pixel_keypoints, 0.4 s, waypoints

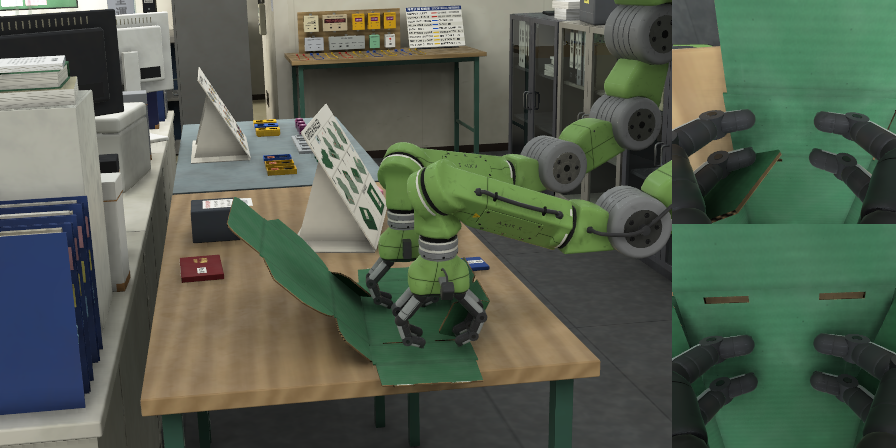R 126 147 1771, 3 97 26, 100 -4 2, 46, tips 18 -31 131, 18 31 131, -18 30 131, -18 -32 131. L 162 186 1537, 4 94 34, -100 5 -3, 45, tips 18 31 130, 18 -31 131, -18 -32 131, -18 30 131. Base. Camera 605, -4 -97 -26

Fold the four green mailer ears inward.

R568536502553631502585629502t500500500i500498503m500505503r500495503 L584554546565656545601653545t500500501i500500500m500502500r500500500 B500500500
